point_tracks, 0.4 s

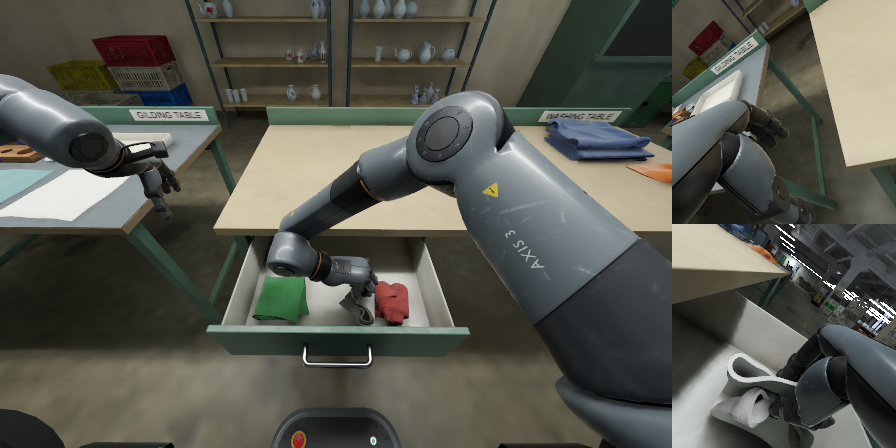R 68 149 568, 35 61 71, 94 -20 -29, 7, tips 14 29 124, 24 51 125, 6 53 126, -13 49 121. L -374 -55 499, -1 70 71, 37 66 -65, 80, tips 17 2 123, 28 -95 125, 6 -95 125, -17 -95 121. Base. Head 0 45. Camera 1238, 0 -71 -71
0: (347.4, 257.9, 0.483)
1: (356.8, 282.4, 0.572)
2: (367.2, 281.0, 0.564)
3: (0.014, 0.029, 0.124)
4: (0.024, 0.051, 0.125)
5: (0.006, 0.053, 0.126)
6: (-0.013, 0.049, 0.121)
10: (133.0, 147.3, 0.414)
11: (164.2, 212.3, 0.467)
12: (169.8, 185.7, 0.532)
13: (0.017, 0.002, 0.123)
14: (0.028, -0.095, 0.125)
15: (0.006, -0.095, 0.125)
16: (-0.017, -0.095, 0.121)
base: (0.000, 0.000, 0.000)
head: (0.002, 0.787)

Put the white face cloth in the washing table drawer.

0: (339.7, 261.5, 0.493)
1: (351.6, 284.8, 0.581)
2: (359.0, 283.8, 0.575)
3: (0.022, 0.072, 0.105)
4: (0.022, 0.027, 0.113)
5: (0.006, 0.038, 0.118)
6: (-0.013, 0.044, 0.118)
10: (132.7, 147.3, 0.414)
11: (163.9, 212.3, 0.466)
12: (169.6, 185.8, 0.532)
13: (0.017, 0.001, 0.123)
16: (-0.017, -0.096, 0.121)
